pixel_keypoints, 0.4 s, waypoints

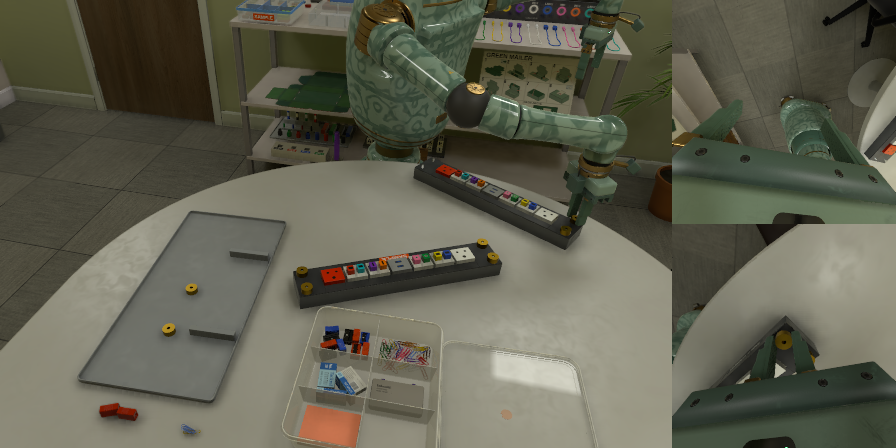R 559 -18 1201, -1 80 60, 25 59 -77, 23. L 713 -439 1463, -1 80 61, -66 45 -60, 110. Base. Camera 763, 1 -80 -61

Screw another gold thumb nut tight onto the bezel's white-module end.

R754421500739482496737493505 L763203500 B500500500
